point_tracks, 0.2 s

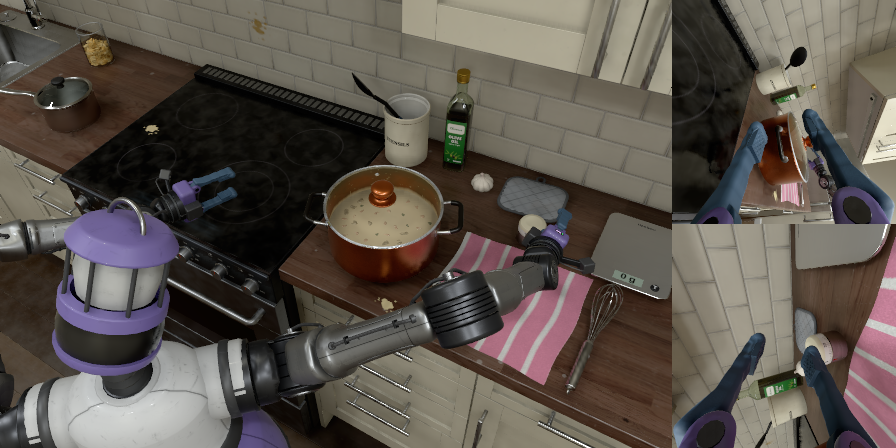R 469 5 1246, 47 -41 78, -37 71 60, 46. L -246 -91 1330, 81 -40 43, 5 -68 -73, 46. Camera 1056, -7 -69 -72
0: (543.6, 250.4, 1.152)
1: (563.8, 214.1, 1.226)
2: (545.4, 236.0, 1.265)
10: (178.4, 203.4, 1.278)
11: (225.8, 172.3, 1.306)
12: (228.2, 193.4, 1.354)

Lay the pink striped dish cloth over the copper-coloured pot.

0: (546.0, 240.4, 1.151)
1: (573.7, 218.5, 1.228)
2: (550.5, 236.0, 1.264)
10: (176.5, 201.7, 1.278)
11: (224.0, 170.7, 1.306)
12: (226.5, 191.8, 1.354)
